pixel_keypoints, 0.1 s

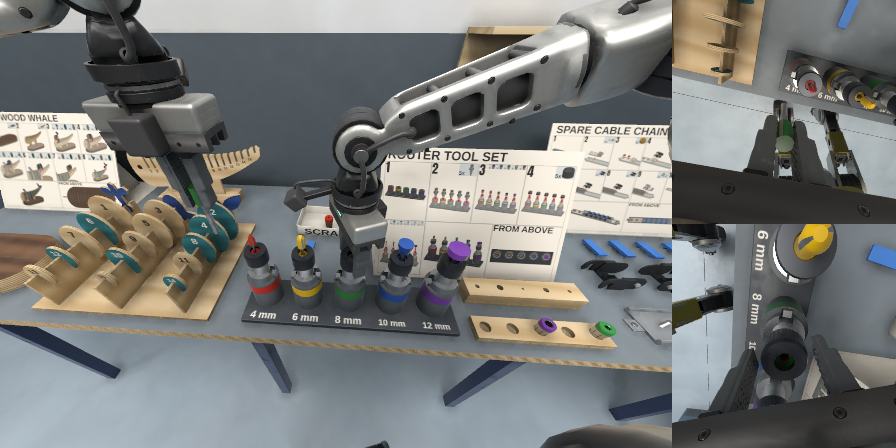R 28 59 400, 0 75 66, -32 -63 71, 54. L -187 -37 306, 0 75 66, 100 4 -4, 15. Base. Camera 461, 0 -75 -66

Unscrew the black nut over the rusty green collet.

R519466502523572499509526501 L316311500371459501356457499 B500500500
